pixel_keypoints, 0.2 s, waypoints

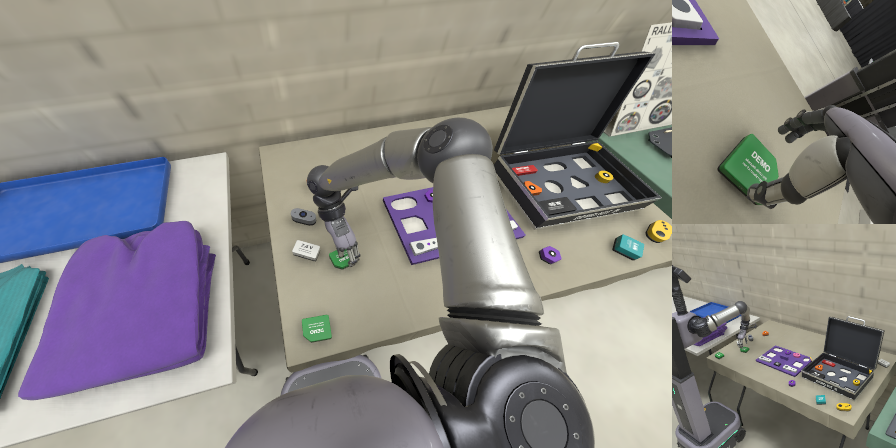R 26 67 676, 0 54 84, 46 75 -48, 61, tips 12 2 104, 20 76 105, 5 76 105, -8 33 55. Base. Head -14 57. Camera 663, 0 -54 -84

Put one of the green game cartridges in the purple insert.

R511501503503521499515554505t500500500i500500500m500500500r500500500 B500500500
